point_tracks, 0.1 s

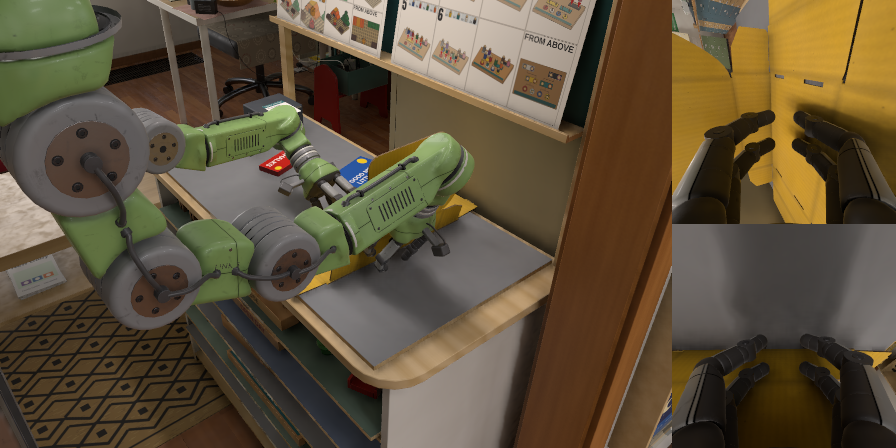R 98 53 1102, -24 56 79, -79 36 -50, 36, tips 19 -26 147, 18 26 146, -18 26 147, -18 -26 146. L 27 0 1200, 55 80 -24, -30 45 84, 19, tips 18 18 146, 18 -18 146, -18 -18 146, -18 18 147. Base. Camera 718, -2 -83 -56
0: (411.0, 214.0, 1.007)
1: (399.7, 245.9, 1.116)
2: (377.1, 257.7, 1.088)
3: (0.019, -0.026, 0.147)
4: (0.018, 0.026, 0.146)
5: (-0.018, 0.026, 0.147)
6: (-0.018, -0.026, 0.146)
10: (316.0, 175.7, 1.228)
11: (345.3, 227.4, 1.216)
12: (351.7, 218.4, 1.183)
13: (0.018, 0.018, 0.146)
14: (0.018, -0.018, 0.146)
15: (-0.018, -0.018, 0.146)
16: (-0.018, 0.018, 0.147)
base: (0.000, 0.000, 0.000)

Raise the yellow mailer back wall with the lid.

0: (398.6, 201.5, 1.026)
1: (394.4, 241.4, 1.127)
2: (372.0, 252.8, 1.098)
5: (-0.018, 0.026, 0.146)
6: (-0.018, -0.026, 0.147)
10: (315.9, 181.0, 1.233)
11: (344.6, 232.7, 1.218)
12: (351.1, 223.4, 1.185)
13: (0.018, 0.018, 0.147)
16: (-0.018, 0.042, 0.149)
